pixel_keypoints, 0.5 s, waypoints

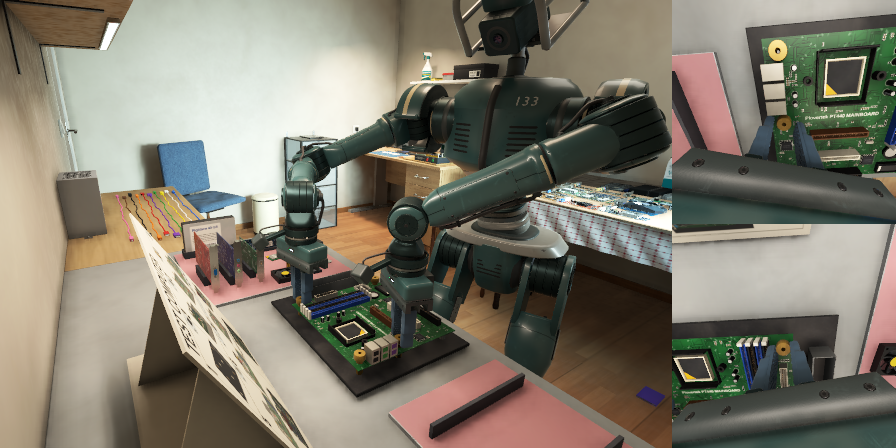R -70 147 802, -1 95 31, -67 -24 71, 18. L 114 190 672, 0 95 31, -25 -30 92, 28. Base. Camera 443, 1 -95 -31

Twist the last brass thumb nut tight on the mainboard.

R464523500470609504462600496 L566567502550658479575664528 B500500500
